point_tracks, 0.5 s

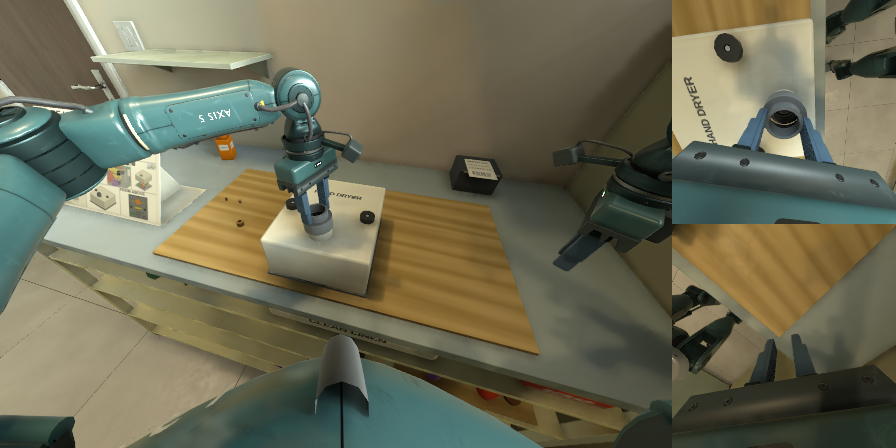R 365 51 351, 0 72 69, 75 -46 48, 22. L -41 -27 454, 8 76 64, -58 56 -59, 46. Base. Head 1 43. Camera 485, 0 -73 -68
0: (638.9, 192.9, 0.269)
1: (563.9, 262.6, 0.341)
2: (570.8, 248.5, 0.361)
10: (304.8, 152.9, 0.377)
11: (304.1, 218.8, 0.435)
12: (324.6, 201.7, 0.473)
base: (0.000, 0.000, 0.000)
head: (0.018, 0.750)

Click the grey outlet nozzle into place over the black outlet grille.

0: (638.6, 192.8, 0.269)
1: (563.8, 262.6, 0.341)
2: (570.7, 248.4, 0.362)
10: (312.4, 156.4, 0.372)
11: (308.4, 219.5, 0.437)
12: (325.6, 204.9, 0.470)
